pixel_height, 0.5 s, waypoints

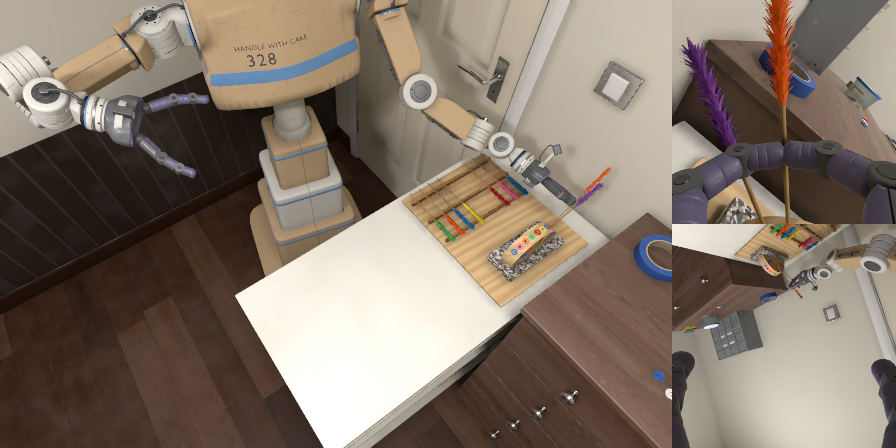R -286 572 575, 93 37 3, 10 -33 94, 126, tips 0 -74 146, 0 74 147. L 569 909 634, 68 16 -71, -47 -65 -60, 0, tips 0 6 130, 0 -6 130. Base. Camera 1062, -3 84 54, 100 4 0

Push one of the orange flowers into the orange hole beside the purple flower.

R194133491500500500500i500500500 L572205148500500500500t500493496i500511493 B500500500
